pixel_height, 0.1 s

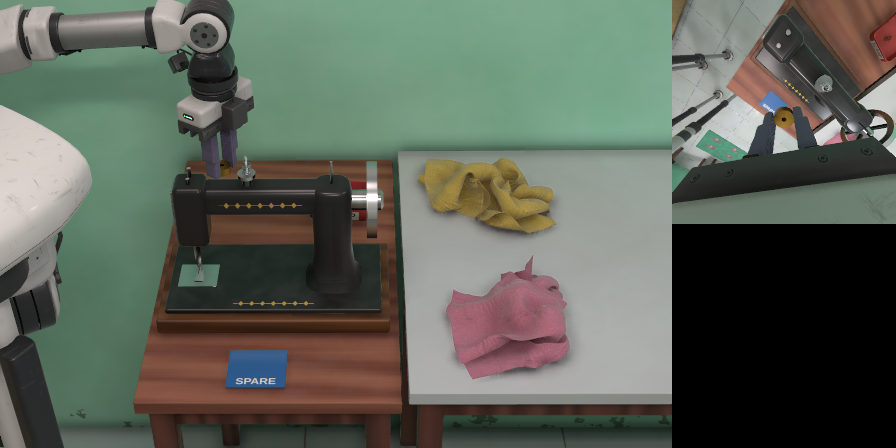R -183 908 1348, 0 100 -1, 58 1 82, 26. Camera 1212, -1 60 80, 100 2 0

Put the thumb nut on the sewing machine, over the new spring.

R235143309501490500491
